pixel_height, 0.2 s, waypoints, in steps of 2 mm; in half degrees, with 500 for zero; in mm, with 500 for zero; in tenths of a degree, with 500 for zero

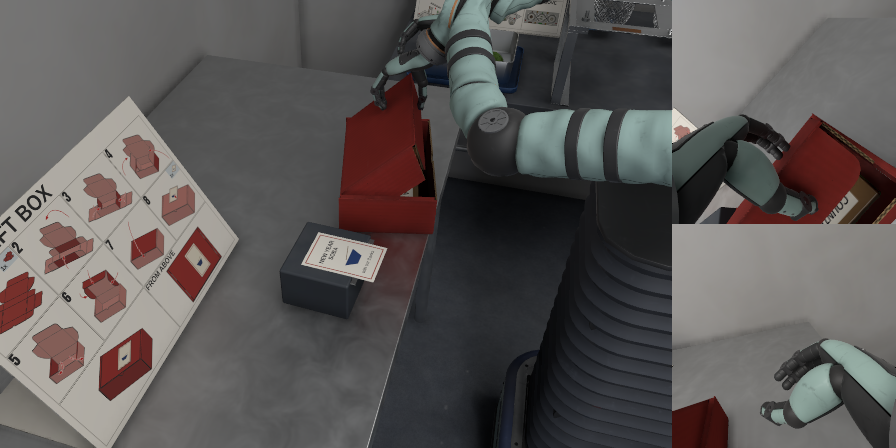R 144 596 1184, -56 57 -60, -73 1 69, 26, tips 13 20 105, 18 59 105, 3 59 105. L 109 602 1003, 0 100 -2, 99 -1 -17, 53, tips 13 -2 104, 18 -69 105, 3 -68 105. Base. Camera 1556, -1 67 75, 100 1 0

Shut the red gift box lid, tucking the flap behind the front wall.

R409053480500500500501t501499499i500500500m500500500 L403110469501500515485t499495500i500502500m500502500 B500500500
